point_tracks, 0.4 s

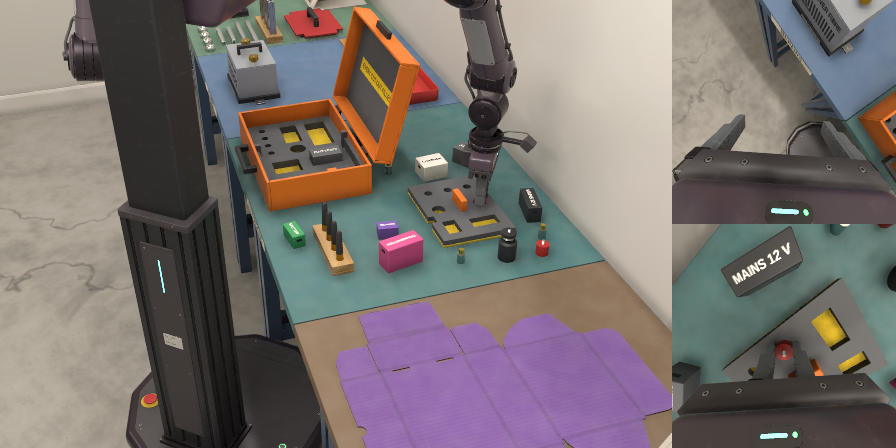R 310 -59 1809, 3 82 57, -31 55 -78, 24. L -447 -390 2090, 17 60 78, 91 22 -36, 110. Base. Camera 1817, -3 -82 -57
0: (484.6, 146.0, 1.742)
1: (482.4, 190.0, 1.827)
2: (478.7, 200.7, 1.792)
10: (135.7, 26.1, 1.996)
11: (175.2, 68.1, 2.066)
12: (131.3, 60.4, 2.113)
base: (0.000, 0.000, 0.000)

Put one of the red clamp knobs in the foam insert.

0: (484.3, 146.9, 1.742)
1: (482.5, 189.6, 1.831)
2: (478.0, 203.0, 1.788)
10: (135.6, 26.2, 1.996)
11: (175.1, 68.2, 2.066)
12: (131.3, 60.4, 2.114)
